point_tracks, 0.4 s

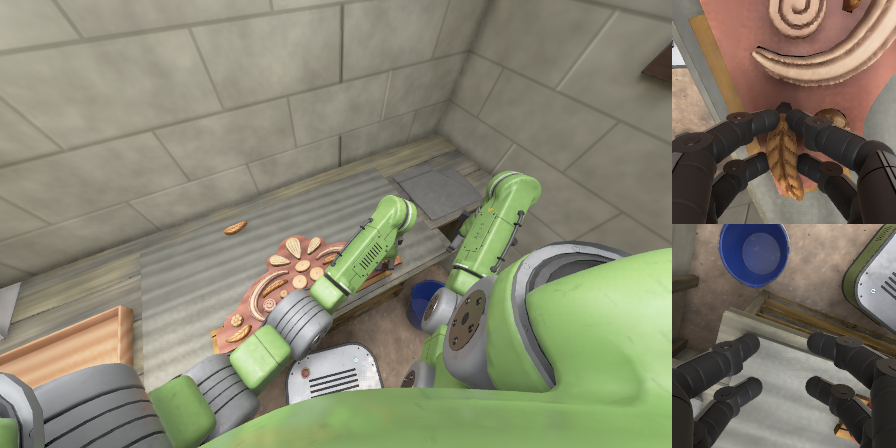R 385 69 699, 0 56 83, -65 63 -42, 33, tips 19 -24 147, 18 24 146, -18 24 146, -18 -25 147. L 137 119 728, 0 56 83, -15 -82 55, 3, tips 19 8 146, 18 -11 146, -18 -17 146, -18 16 146. Base. Camera 738, 0 -56 -83
0: (478.8, 223.8, 0.600)
1: (461.8, 239.6, 0.711)
2: (454.7, 250.9, 0.688)
3: (0.019, -0.024, 0.147)
4: (0.018, 0.024, 0.146)
5: (-0.018, 0.024, 0.146)
6: (-0.018, -0.025, 0.147)
10: (384.0, 241.4, 0.628)
11: (376.4, 256.3, 0.734)
12: (378.2, 262.7, 0.721)
13: (0.019, 0.008, 0.146)
14: (0.018, -0.011, 0.146)
15: (-0.018, -0.017, 0.146)
16: (-0.018, 0.016, 0.146)
base: (0.000, 0.000, 0.000)

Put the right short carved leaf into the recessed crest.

4: (0.018, 0.025, 0.146)
6: (-0.018, -0.026, 0.147)
10: (381.7, 244.0, 0.643)
11: (374.9, 258.6, 0.748)
12: (376.1, 264.2, 0.737)
13: (0.019, 0.000, 0.142)
14: (0.018, 0.000, 0.142)
15: (-0.018, 0.002, 0.139)
16: (-0.018, -0.002, 0.138)
